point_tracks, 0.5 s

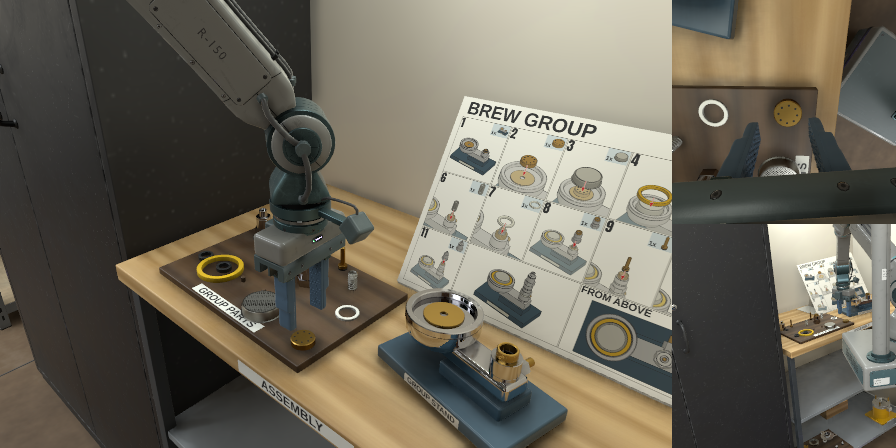R -41 106 684, -1 89 45, -62 35 -70, 46. Camera 468, 0 -89 -45
0: (300.1, 221.4, 0.630)
1: (319.2, 295.7, 0.707)
2: (284.2, 319.7, 0.660)

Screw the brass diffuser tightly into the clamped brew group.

0: (299.5, 249.5, 0.639)
1: (318.4, 319.8, 0.716)
2: (283.9, 345.1, 0.670)
